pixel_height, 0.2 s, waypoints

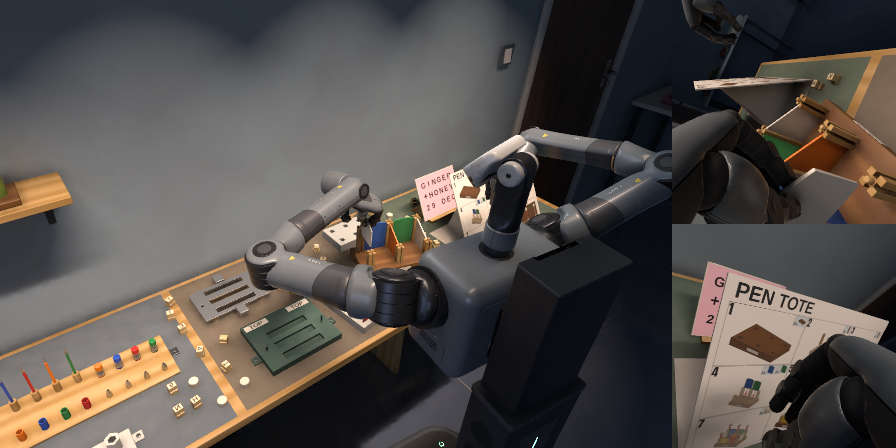R 507 770 1264, 1 100 -1, 11 1 99, 15, tips 17 31 124, 25 63 125, 6 62 125, -13 41 66. L 116 832 1204, -3 94 34, -96 7 -26, 0, tips 17 -40 123, 24 -55 125, 6 -55 124, -14 -43 56. Base. Camera 1012, 1 57 82, 100 -2 0

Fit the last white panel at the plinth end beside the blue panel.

R491197243500500500501t500500500i500500500m500500500r500500500 L366225170499500501500t503475489i499514494m500512494r500500500 B500500500
